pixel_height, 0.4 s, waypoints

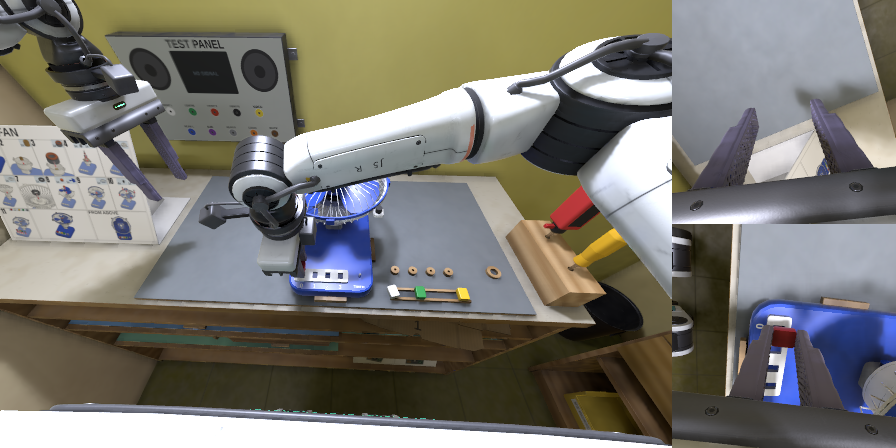R -75 401 236, 1 99 16, 4 -16 99, 24. L -342 288 356, 1 100 0, -31 0 -95, 58. Camera 489, 0 76 65, 100 0 0

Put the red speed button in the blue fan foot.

R299264086500500500476 L160192179500498501501
